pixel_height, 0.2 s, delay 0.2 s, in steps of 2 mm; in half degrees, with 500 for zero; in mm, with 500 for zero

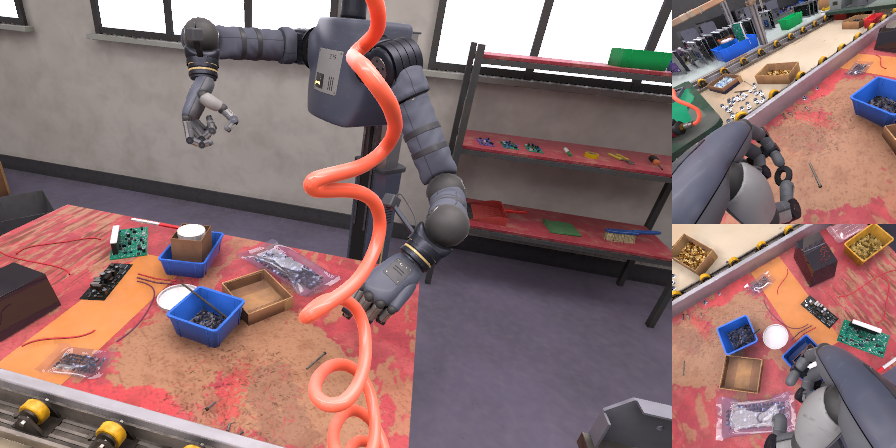R -226 244 837, 67 72 -19, -73 58 -36, 21, tips 16 21 106, 17 70 107, 6 44 74, -10 40 66, -21 39 59. L 71 454 552, -35 92 16, 60 9 79, 9, tips 18 -30 106, 18 -63 108, 6 -44 68, -10 -41 61, -21 -40 55. Camera 1330, 4 45 89, 100 -8 0

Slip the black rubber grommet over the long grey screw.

R235159524495510467499t500501500i499502500m500500501r500500500l500500500 L333280451515504531496t499498499i501503499m500500499r500499499l500500500
